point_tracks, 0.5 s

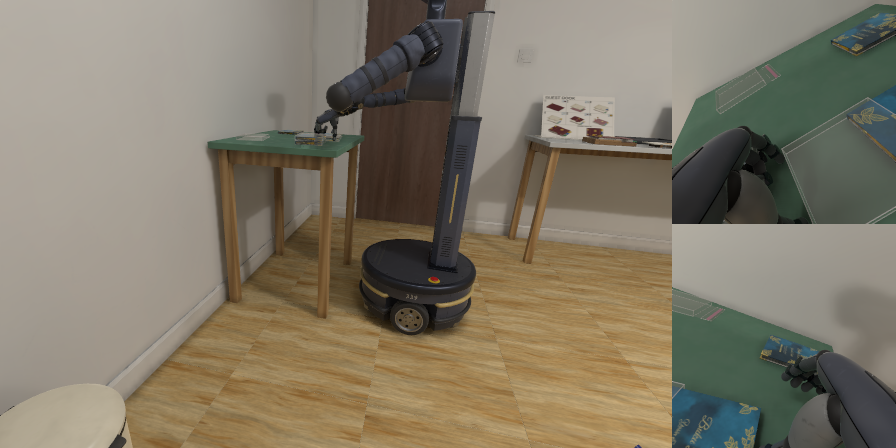R -57 -513 1825, -41 91 3, -90 -41 13, 77, tips 15 2 125, 21 95 126, 4 94 125, -12 96 122, -28 95 107. L -50 -398 1570, -4 85 52, 99 11 -10, 44, tips 15 -6 124, 15 -88 126, 6 -44 74, -10 -40 66, -21 -39 60. Base. Camera 956, 4 -94 -34
0: (333.5, 106.4, 1.822)
1: (332.5, 130.5, 1.819)
2: (316.3, 123.8, 1.832)
3: (0.015, 0.002, 0.125)
4: (0.021, 0.095, 0.126)
5: (0.004, 0.094, 0.125)
6: (-0.012, 0.096, 0.122)
7: (-0.028, 0.095, 0.107)
10: (324.8, 109.7, 1.508)
11: (331.0, 137.0, 1.567)
12: (317.2, 135.8, 1.573)
13: (0.015, -0.006, 0.124)
14: (0.015, -0.088, 0.126)
15: (0.006, -0.044, 0.074)
16: (-0.010, -0.040, 0.066)
17: (-0.021, -0.039, 0.060)
base: (0.000, 0.000, 0.000)

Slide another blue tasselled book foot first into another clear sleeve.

0: (331.6, 108.6, 1.769)
1: (329.0, 132.8, 1.768)
2: (314.9, 126.8, 1.779)
3: (0.015, 0.001, 0.124)
4: (0.021, 0.093, 0.125)
5: (0.004, 0.093, 0.125)
6: (-0.013, 0.094, 0.122)
7: (-0.028, 0.096, 0.107)
10: (324.5, 110.2, 1.510)
11: (331.0, 137.3, 1.570)
12: (317.2, 136.3, 1.576)
14: (0.015, -0.087, 0.125)
16: (-0.009, -0.040, 0.066)
